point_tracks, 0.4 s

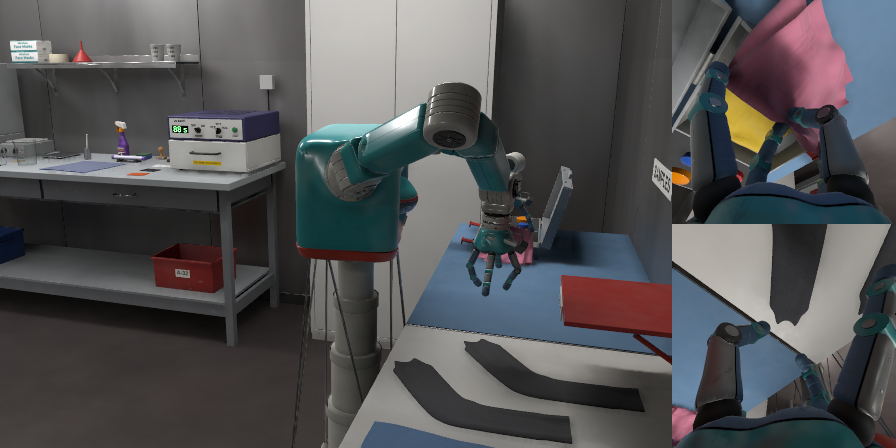R 342 129 1371, 0 97 25, -93 -9 36, 44, tips 0 -29 123, 96 0 109, 0 28 123, -96 0 109. L 571 11 2073, 1 97 26, -32 24 -92, 1, tips 0 14 121, 75 0 122, 0 0 120, -76 0 122. Base. Camera 628, -1 -97 -25
0: (494.6, 229.1, 1.341)
1: (506.2, 283.8, 1.360)
2: (476.5, 280.1, 1.383)
3: (0.000, -0.029, 0.123)
4: (0.096, 0.000, 0.109)
5: (0.000, 0.028, 0.123)
6: (-0.096, 0.000, 0.109)
10: (509.6, 190.9, 2.042)
11: (507.2, 227.2, 2.063)
12: (507.6, 225.6, 2.082)
13: (0.000, 0.014, 0.121)
14: (0.075, 0.000, 0.122)
15: (0.000, 0.000, 0.120)
16: (-0.076, 0.000, 0.122)
base: (0.000, 0.000, 0.000)

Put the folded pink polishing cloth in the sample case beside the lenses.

0: (494.7, 229.2, 1.341)
1: (506.3, 283.9, 1.360)
2: (476.6, 280.2, 1.383)
4: (0.096, 0.000, 0.108)
5: (0.000, 0.029, 0.123)
6: (-0.095, 0.000, 0.109)
10: (511.0, 187.1, 2.104)
11: (508.6, 222.3, 2.126)
12: (509.0, 220.9, 2.144)
13: (0.000, 0.005, 0.116)
15: (0.000, 0.014, 0.110)
